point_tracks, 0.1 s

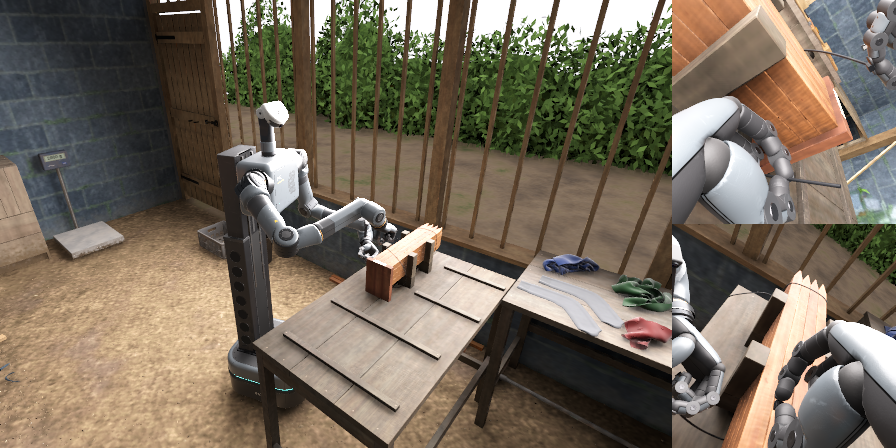R 197 84 1639, -7 85 53, 75 -30 59, 0, tips 17 35 107, 24 53 109, 6 45 65, -13 42 58. L 124 158 1734, -56 38 -74, -80 -48 37, 0, tips 16 -41 107, 24 -48 108, 6 -45 63, -14 -43 57. Base. Camera 1815, 0 -90 -44
0: (385.0, 218.8, 1.576)
1: (379.4, 243.5, 1.633)
2: (382.6, 241.9, 1.645)
3: (0.017, 0.035, 0.107)
4: (0.024, 0.053, 0.109)
5: (0.006, 0.045, 0.065)
6: (-0.013, 0.042, 0.058)
10: (375.3, 246.7, 1.822)
11: (360.6, 256.7, 1.737)
12: (364.3, 259.0, 1.730)
13: (0.016, -0.041, 0.107)
14: (0.024, -0.048, 0.108)
15: (0.006, -0.045, 0.063)
16: (-0.014, -0.043, 0.057)
base: (0.000, 0.000, 0.000)

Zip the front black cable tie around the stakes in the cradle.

0: (376.9, 217.0, 1.604)
1: (373.9, 242.8, 1.651)
2: (377.0, 241.3, 1.663)
3: (0.018, 0.039, 0.106)
4: (0.025, 0.050, 0.108)
10: (373.8, 246.9, 1.823)
11: (362.1, 256.8, 1.727)
12: (365.8, 259.3, 1.723)
13: (0.018, -0.048, 0.104)
14: (0.023, -0.041, 0.103)
15: (0.006, -0.045, 0.064)
16: (-0.013, -0.042, 0.056)
